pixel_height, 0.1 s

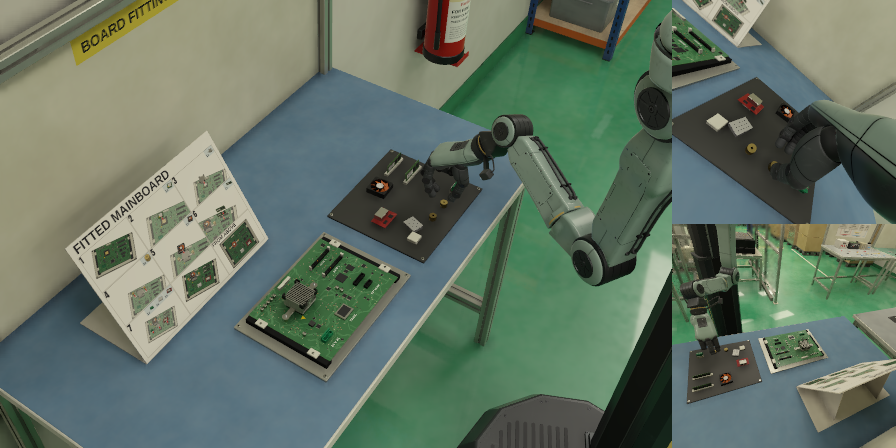R 267 1331 1395, -2 100 1, -88 -2 48, 26, tips 20 33 148, 31 79 150, 8 78 149, -14 48 80. Camera 1387, 0 72 70, 100 -1 0

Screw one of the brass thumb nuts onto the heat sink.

R444193043498500498501t500500500r500500500
